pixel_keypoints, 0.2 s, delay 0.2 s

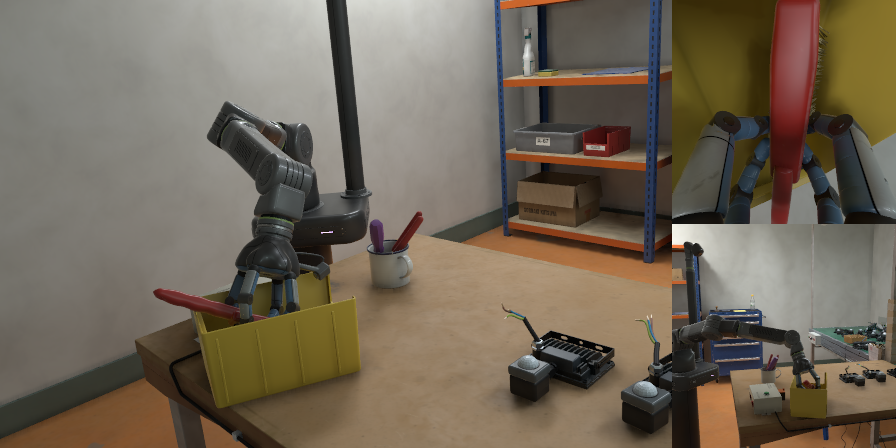R -124 167 993, -15 96 -24, -34 -28 -90, 32, tips 0 -24 144, 26 5 144, 4 24 143, -20 -7 142. Camera 500, -11 -96 -28

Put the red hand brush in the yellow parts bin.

R433546500435663525403651473t500468502i530494502m495531502r464507504
